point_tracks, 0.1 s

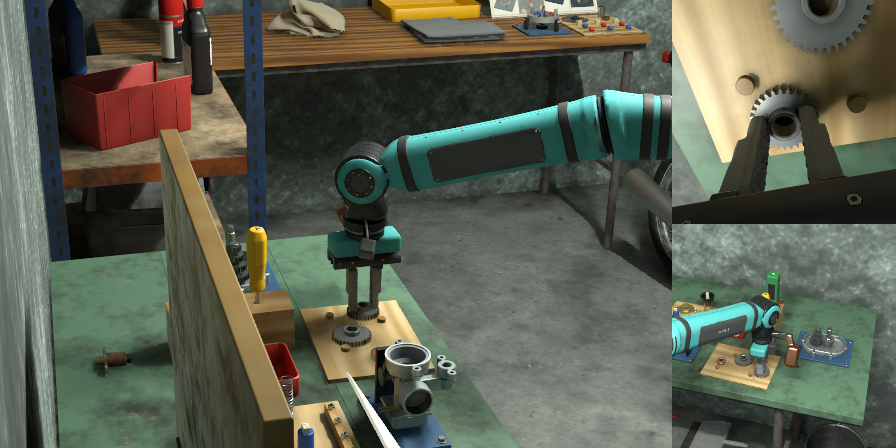R 45 127 1836, 0 92 39, -97 10 -23, 25. Base. Camera 1730, 0 -92 -39
0: (363.3, 233.1, 1.789)
1: (375.4, 298.7, 1.841)
2: (349.2, 301.8, 1.830)
base: (0.000, 0.000, 0.000)

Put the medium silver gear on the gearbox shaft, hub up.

0: (363.2, 231.1, 1.787)
1: (368.4, 297.6, 1.837)
2: (356.1, 299.1, 1.832)
